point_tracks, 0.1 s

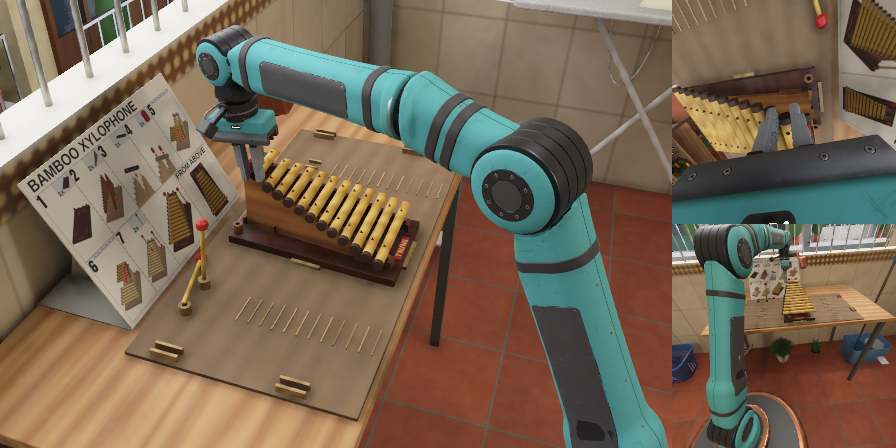R -151 -92 1281, 11 82 56, -93 -11 34, 17. Camera 1646, 0 -80 -60
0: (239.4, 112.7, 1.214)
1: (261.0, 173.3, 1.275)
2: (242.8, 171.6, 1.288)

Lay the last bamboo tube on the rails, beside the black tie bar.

0: (240.0, 116.7, 1.218)
1: (257.2, 176.5, 1.282)
2: (247.4, 175.6, 1.289)
